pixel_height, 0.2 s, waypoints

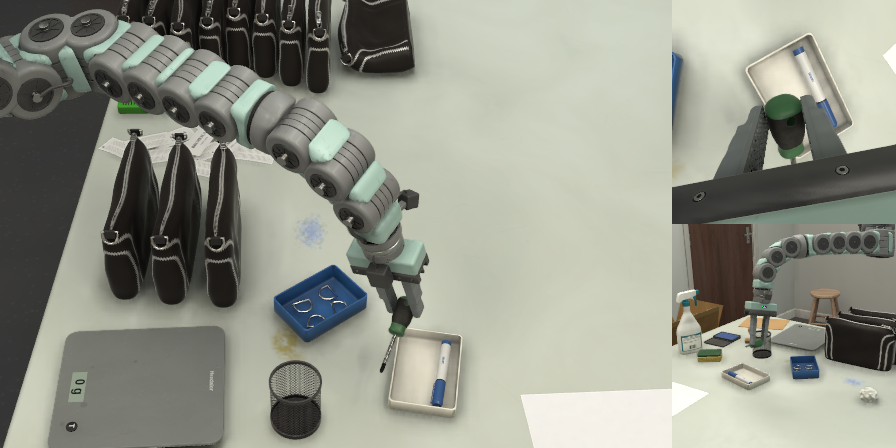R 134 1127 1019, 28 96 6, 88 -24 -41, 33. Base. Camera 1270, 1 68 73, 100 -2 0

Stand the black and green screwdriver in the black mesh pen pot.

R401307148500500500494 B500500500
